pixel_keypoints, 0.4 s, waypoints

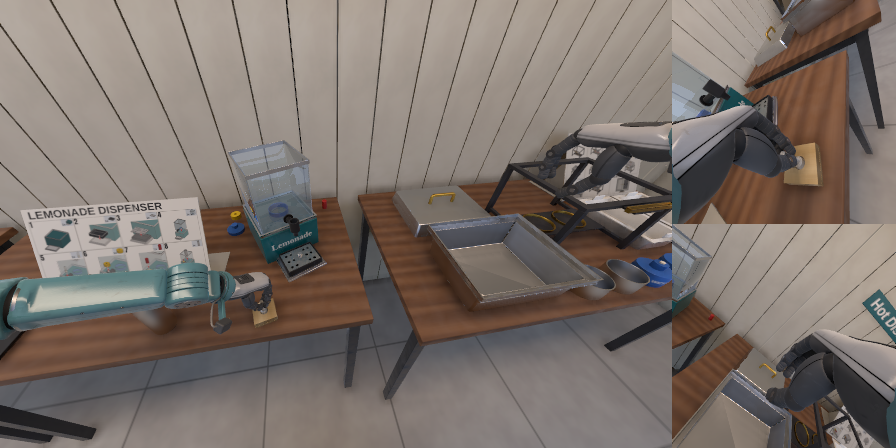R 393 -76 400, -4 53 85, -14 -84 52, 28, tips 15 25 124, 21 68 125, 4 69 125. L -196 212 592, 0 76 65, -59 52 -61, 0, tips 15 -39 124, 21 -53 125, 4 -56 125. Base. Head 6 40. Camera 603, 0 -76 -65

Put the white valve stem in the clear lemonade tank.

R796342500726448503710422496t500500500i500500500m500500500 L413559471420609472429597481t501491497i500503498m500505498
